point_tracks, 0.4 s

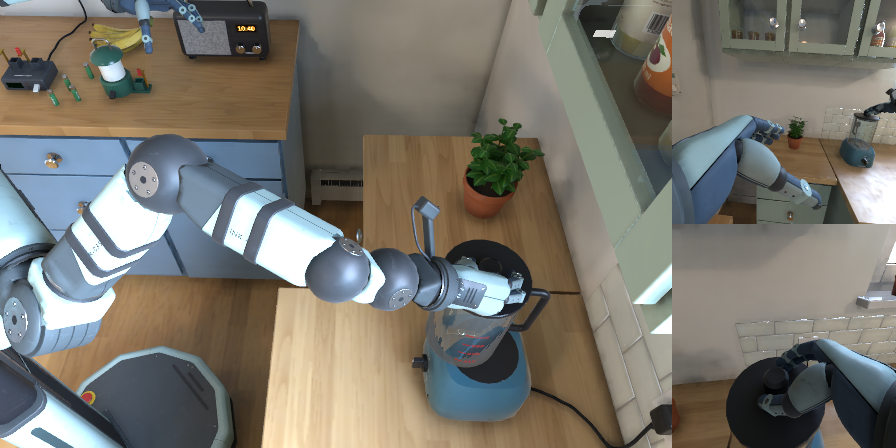R 212 66 710, 38 -13 92, 87 40 -30, 42, tips 13 11 105, 21 66 105, 6 66 105, -9 34 51. L -294 -339 933, 47 89 0, -88 46 -6, 81, tips 13 10 103, 18 -89 104, 3 -89 105, -11 -90 102. Camera 951, 0 -59 -81
0: (478.4, 293.5, 0.600)
1: (467.9, 261.3, 0.720)
2: (511.3, 280.7, 0.701)
3: (0.013, 0.011, 0.105)
4: (0.021, 0.066, 0.105)
5: (0.006, 0.066, 0.105)
6: (-0.009, 0.034, 0.051)
10: (141.3, -23.7, 0.933)
11: (147.0, 47.4, 0.930)
12: (197.3, 22.8, 0.936)
13: (0.013, 0.010, 0.103)
14: (0.018, -0.089, 0.104)
15: (0.003, -0.089, 0.105)
16: (-0.011, -0.090, 0.102)

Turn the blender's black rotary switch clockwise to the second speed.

0: (478.5, 293.9, 0.594)
1: (467.7, 261.3, 0.714)
2: (511.8, 281.1, 0.695)
3: (0.012, 0.012, 0.105)
4: (0.020, 0.067, 0.105)
5: (0.006, 0.068, 0.105)
6: (-0.009, 0.034, 0.055)
10: (141.4, -23.7, 0.933)
11: (147.0, 47.4, 0.930)
12: (197.4, 22.8, 0.936)
